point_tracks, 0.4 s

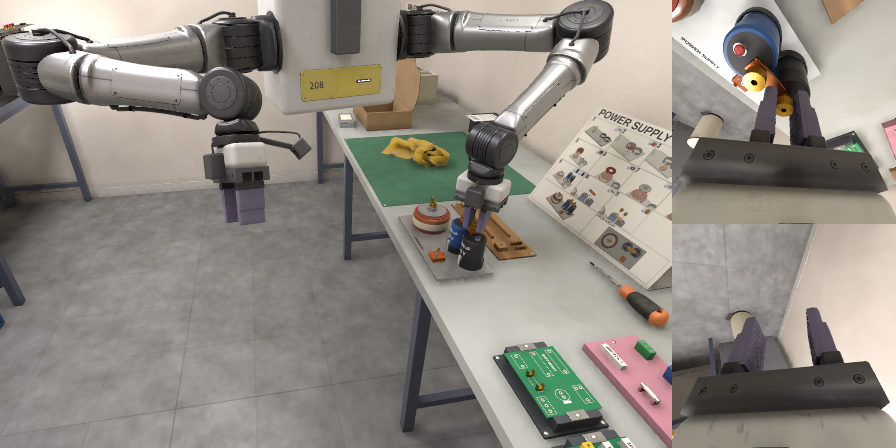R -139 -14 638, 7 99 13, 56 7 -82, 46. L 298 -4 904, 0 85 52, 78 33 -53, 18. Base. Camera 1429, 0 -85 -52
0: (234.7, 133.0, 0.622)
1: (235.1, 212.8, 0.665)
2: (252.0, 215.0, 0.611)
10: (485.3, 169.5, 0.841)
11: (483.1, 224.0, 0.894)
12: (466.2, 218.2, 0.914)
base: (0.000, 0.000, 0.000)

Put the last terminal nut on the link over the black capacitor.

0: (234.7, 132.9, 0.622)
1: (235.1, 212.7, 0.665)
2: (252.0, 214.8, 0.611)
10: (485.3, 169.4, 0.841)
11: (486.5, 225.1, 0.890)
12: (463.0, 217.0, 0.918)
